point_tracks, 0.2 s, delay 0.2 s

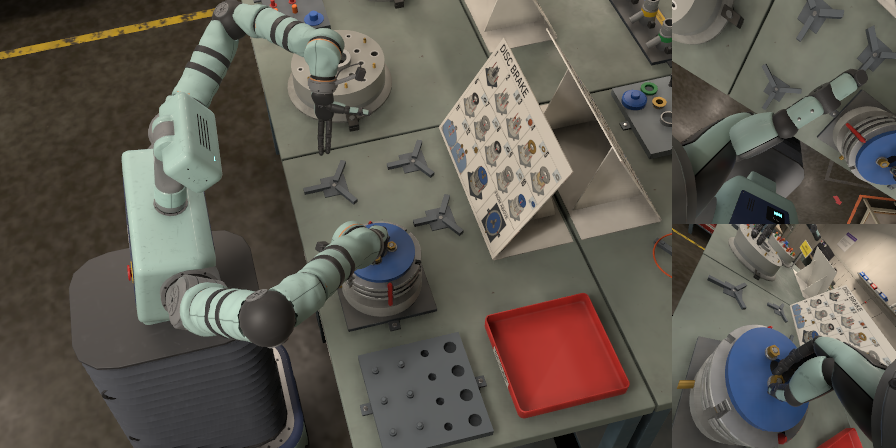R 82 68 1829, 7 59 80, 45 -74 50, 10, tips 13 28 104, 18 49 105, 4 51 105. L -19 -177 1915, 3 98 -21, 12 -21 -97, 71, tips 101 -4 42, 19 -89 104, 4 -85 108. Base. Camera 2545, -7 -59 -80
0: (372.0, 221.2, 1.733)
1: (371.0, 260.7, 1.822)
2: (377.2, 249.8, 1.837)
3: (0.013, 0.028, 0.104)
4: (0.018, 0.049, 0.105)
5: (0.004, 0.051, 0.105)
10: (325.0, 90.4, 1.939)
11: (328.8, 135.9, 1.870)
12: (324.2, 148.3, 1.959)
13: (0.101, -0.004, 0.042)
14: (0.019, -0.089, 0.104)
15: (0.004, -0.085, 0.108)
base: (0.000, 0.000, 0.000)

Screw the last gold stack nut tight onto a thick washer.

0: (371.9, 221.6, 1.733)
1: (371.9, 262.0, 1.820)
2: (376.1, 249.4, 1.838)
3: (0.013, 0.026, 0.104)
4: (0.018, 0.050, 0.105)
5: (0.004, 0.053, 0.105)
10: (324.9, 90.3, 1.939)
11: (328.8, 135.8, 1.870)
12: (324.1, 148.3, 1.959)
14: (0.019, -0.090, 0.104)
15: (0.004, -0.086, 0.107)
